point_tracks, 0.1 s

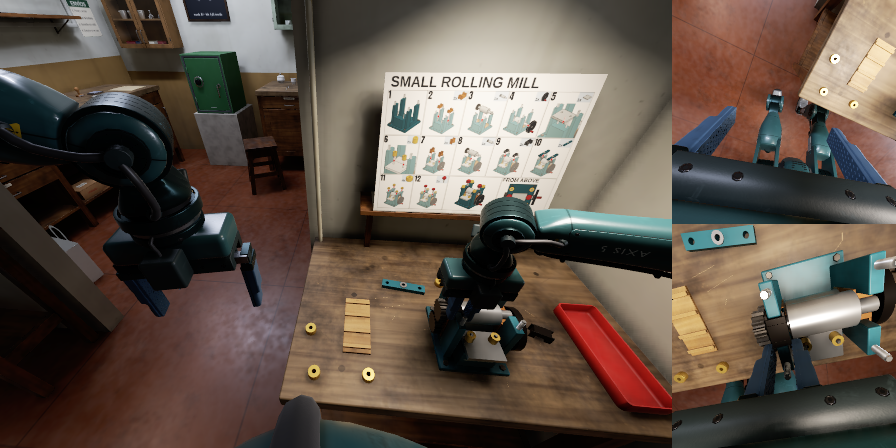R 231 166 469, 0 79 61, 100 5 -7, 20. L -165 99 326, 0 79 61, 99 -8 9, 110. Base. Camera 548, 0 -79 -61
0: (481.8, 268.1, 0.395)
1: (447.6, 310.8, 0.471)
2: (469.9, 312.5, 0.468)
10: (170.5, 226.5, 0.253)
11: (258.9, 293.7, 0.332)
12: (154.9, 304.2, 0.320)
base: (0.000, 0.000, 0.000)

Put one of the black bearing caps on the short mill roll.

0: (481.4, 269.0, 0.396)
1: (452.9, 311.9, 0.471)
2: (463.9, 312.7, 0.470)
10: (170.6, 226.7, 0.253)
11: (259.0, 293.9, 0.332)
12: (154.9, 304.4, 0.320)
